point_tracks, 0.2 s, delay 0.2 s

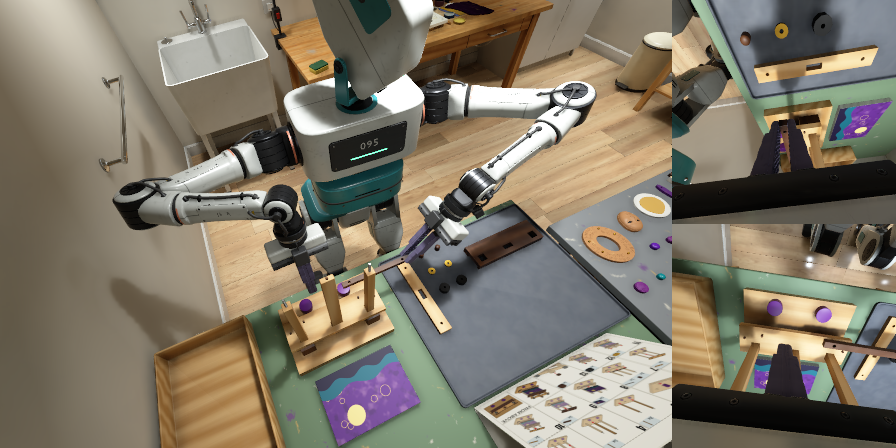R -61 155 785, 18 75 63, 91 -37 17, 0. L 197 87 865, -48 68 55, 39 73 -56, 13. Base. Camera 906, -8 -58 -81
0: (297.9, 251.9, 0.709)
1: (306.5, 287.1, 0.783)
2: (314.0, 283.9, 0.786)
10: (435.9, 225.1, 0.799)
11: (410.2, 259.5, 0.856)
12: (404.0, 250.1, 0.874)
base: (0.000, 0.000, 0.000)

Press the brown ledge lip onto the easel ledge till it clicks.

0: (297.8, 252.0, 0.709)
1: (306.5, 287.0, 0.784)
2: (313.9, 283.8, 0.787)
10: (405.2, 245.8, 0.770)
11: (380.1, 279.4, 0.827)
12: (375.3, 271.1, 0.842)
